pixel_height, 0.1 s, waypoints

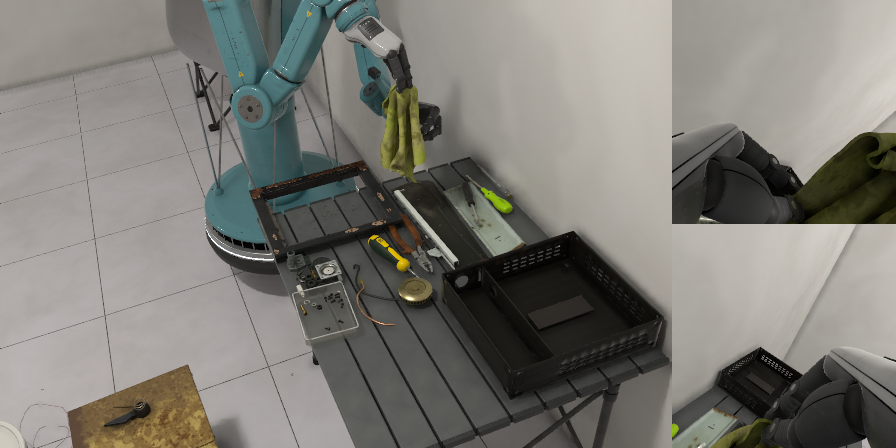R 67 592 1154, 33 94 0, 44 -15 -89, 0, tips 16 40 125, 22 53 126, 3 48 126. L 102 727 1194, -13 -3 -99, -99 0 13, 0, tips 15 -42 125, 22 -51 125, 5 -51 125. Camera 906, -6 62 78, 100 10 0

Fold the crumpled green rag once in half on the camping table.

R402081315500500500501t503539478i497473486m502487492 L420131179t506464481i497523488m500512493
